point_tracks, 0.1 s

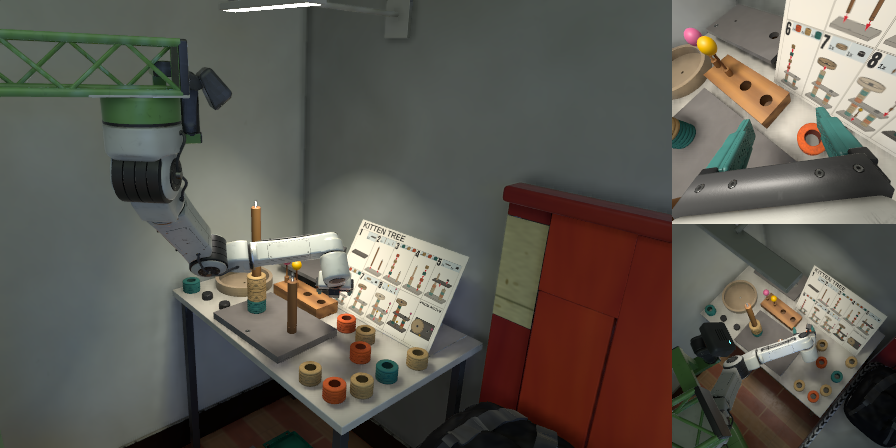R -4 207 1556, -1 38 92, 100 5 -1, 82. Base. Camera 1541, 4 -95 -31
0: (333.9, 278.2, 1.445)
1: (317.4, 288.0, 1.557)
2: (349.8, 289.7, 1.556)
base: (0.000, 0.000, 0.000)

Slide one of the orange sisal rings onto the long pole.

0: (344.2, 293.3, 1.450)
1: (326.1, 301.9, 1.560)
2: (358.4, 302.8, 1.562)
